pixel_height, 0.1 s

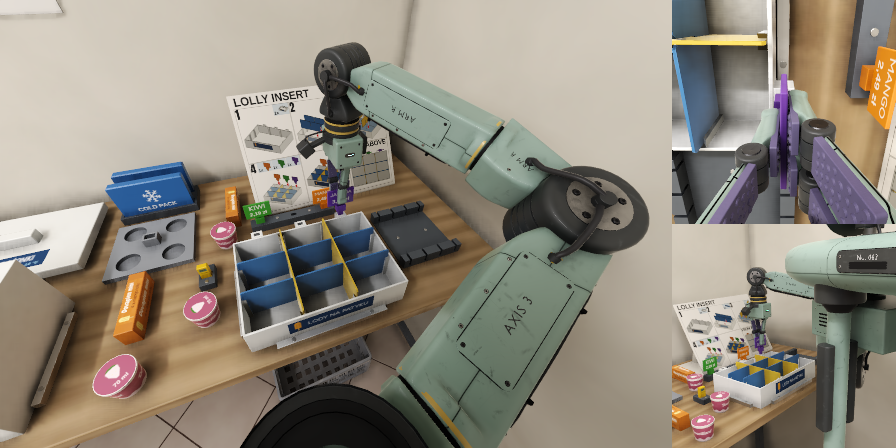R 10 355 461, 0 100 0, -35 0 94, 3. Base. Head -1 44. Camera 476, 0 69 72, 100 0 0

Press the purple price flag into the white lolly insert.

R340197112500500500497 B500500500 E500499
